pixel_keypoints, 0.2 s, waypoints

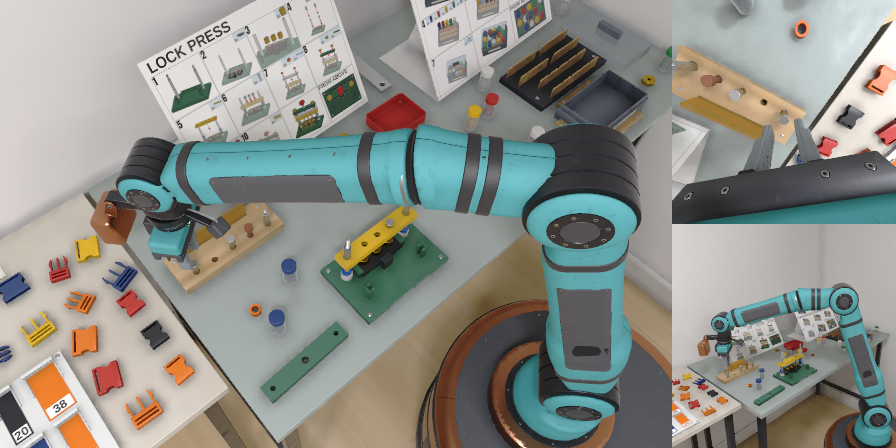R -254 51 990, -1 53 85, -13 84 -53, 29. Camera 949, 0 -54 -84

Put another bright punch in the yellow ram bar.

R339494517
